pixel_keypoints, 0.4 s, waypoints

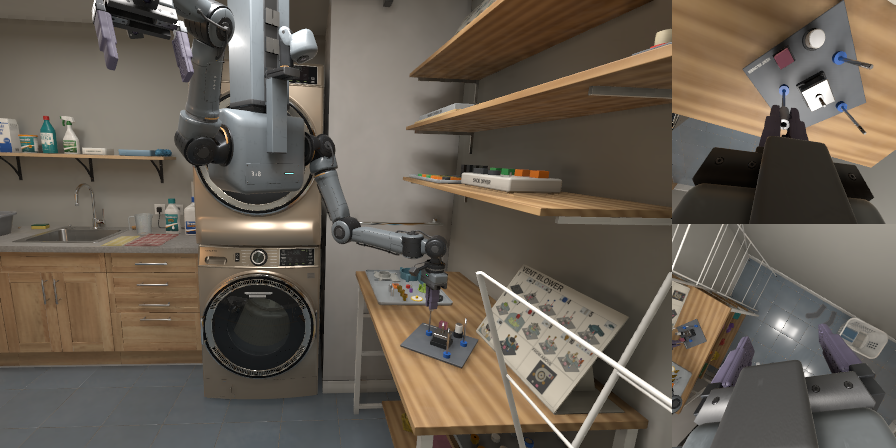R -281 -243 526, 27 95 -13, -72 11 -68, 94. L 335 281 1211, -3 98 19, 25 19 -95, 14. Base. Camera 1515, 3 -98 -19

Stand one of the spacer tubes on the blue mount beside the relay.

L595579504594629509591625499 B500500500
